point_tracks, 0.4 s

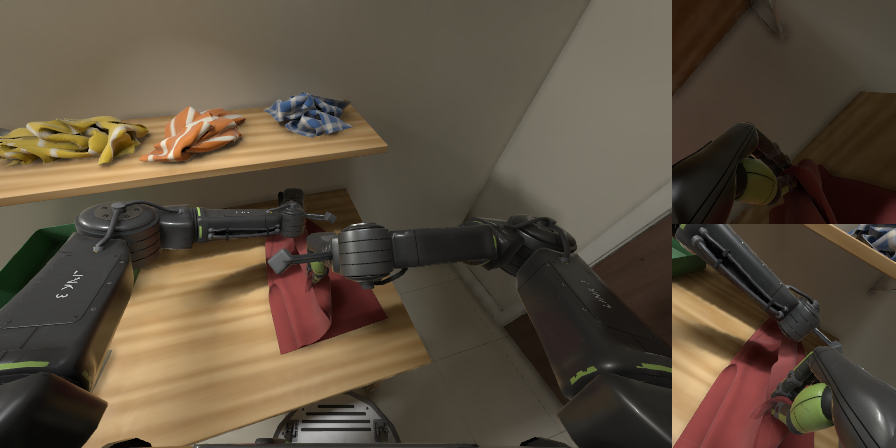R -47 104 479, -20 72 66, -28 -69 66, 0, tips 14 35 125, 22 49 125, 4 50 127, -12 47 122, -27 49 109. L -131 -50 755, -16 29 94, 5 96 -28, 1, tips 15 -38 125, 21 -54 126, 4 -54 126, -12 -47 122, -28 -49 109. Base. Head 0 46. Camera 605, 0 -69 -72
0: (322.5, 233.1, 0.399)
1: (314.1, 275.8, 0.472)
2: (312.1, 268.0, 0.486)
3: (0.014, 0.035, 0.125)
4: (0.022, 0.049, 0.125)
5: (0.004, 0.050, 0.127)
6: (-0.012, 0.047, 0.122)
7: (-0.027, 0.049, 0.109)
10: (296.2, 193.5, 0.642)
11: (296.2, 211.0, 0.752)
12: (296.2, 205.3, 0.758)
13: (0.015, -0.038, 0.125)
14: (0.021, -0.054, 0.126)
15: (0.004, -0.054, 0.126)
16: (-0.012, -0.047, 0.122)
17: (-0.028, -0.049, 0.109)
base: (0.000, 0.000, 0.000)
head: (-0.001, 0.800)

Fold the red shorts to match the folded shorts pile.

0: (318.1, 230.4, 0.392)
1: (310.4, 274.2, 0.465)
2: (308.4, 266.3, 0.479)
3: (0.020, 0.074, 0.105)
4: (0.019, 0.028, 0.114)
5: (0.005, 0.037, 0.120)
6: (-0.012, 0.048, 0.122)
7: (-0.027, 0.050, 0.109)
10: (292.6, 192.6, 0.635)
11: (293.3, 210.0, 0.746)
12: (293.3, 204.3, 0.751)
13: (0.020, -0.077, 0.104)
14: (0.019, -0.032, 0.116)
15: (0.005, -0.042, 0.120)
16: (-0.012, -0.048, 0.122)
17: (-0.027, -0.050, 0.109)
